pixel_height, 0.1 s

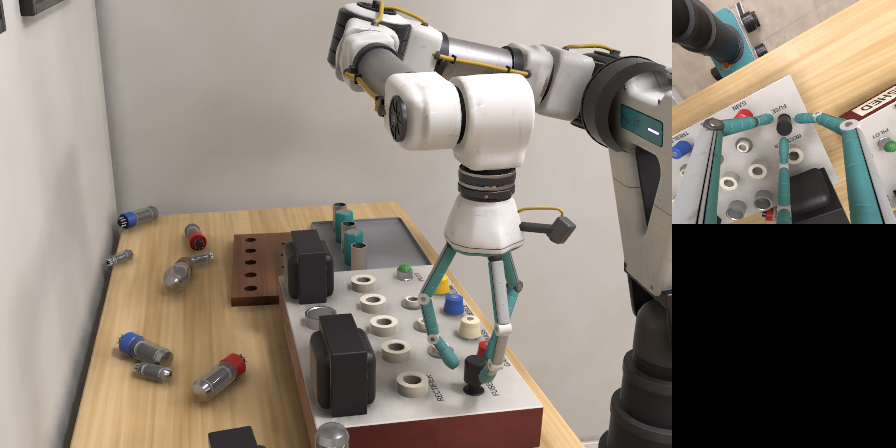R 159 466 813, 0 100 0, -73 0 -68, 38, tips 0 -25 199, 22 13 199, -22 13 200. Base. Camera 570, 0 34 94, 100 1 0

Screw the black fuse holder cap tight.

R476361104500500500494t500504500i497499500m504497500 B500500500
